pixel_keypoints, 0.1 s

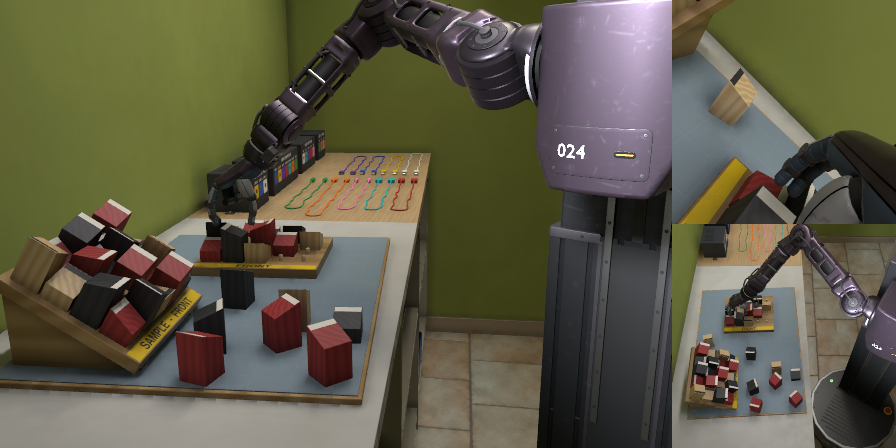R -189 -9 1175, 2 96 26, -99 -1 13, 52, tips 13 7 104, 20 71 105, 5 72 105, -8 34 52, -19 33 47. Base. Camera 393, -2 -97 -25

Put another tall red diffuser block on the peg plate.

R395375464418474474381476462t500501500i500500500m500500500r500500502l500500500
